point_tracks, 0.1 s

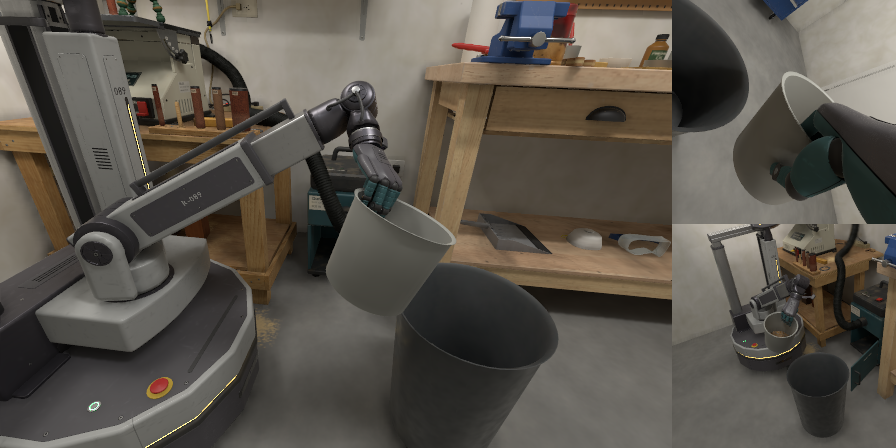R 65 -8 576, -31 93 22, 62 37 -69, 0, tips 17 43 121, 21 58 122, 5 51 123, -13 52 118, -28 55 107. Camera 842, 4 -89 -45
0: (390.9, 157.4, 0.549)
1: (365.2, 216.7, 0.583)
2: (372.5, 220.5, 0.569)
3: (0.017, 0.043, 0.121)
4: (0.021, 0.058, 0.122)
5: (0.005, 0.051, 0.123)
6: (-0.013, 0.052, 0.118)
7: (-0.028, 0.055, 0.107)

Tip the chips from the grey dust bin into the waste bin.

0: (411.3, 157.8, 0.559)
1: (378.2, 214.0, 0.577)
2: (387.0, 218.3, 0.566)
3: (0.016, 0.072, 0.105)
4: (0.020, 0.040, 0.115)
5: (0.005, 0.042, 0.118)
6: (-0.012, 0.049, 0.117)
7: (-0.027, 0.054, 0.107)
